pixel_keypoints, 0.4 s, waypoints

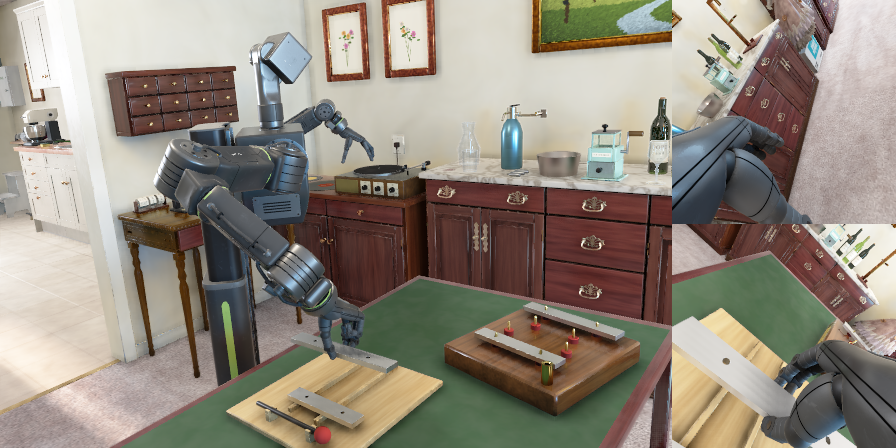R 8 221 1003, 7 97 25, 69 -23 69, 26, tips 13 21 104, 20 59 106, 6 59 105, -8 33 50, -18 33 45. L 74 -223 1960, 7 96 25, -99 9 -7, 81, tips 13 10 103, 18 -89 104, 3 -90 105, -11 -90 102, -24 -88 86. Base. Camera 568, -7 -96 -25

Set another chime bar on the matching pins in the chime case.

R554556511552656518563646506t502520494i498490497m500490497r500501498l500501499 L518350500506404500534401500
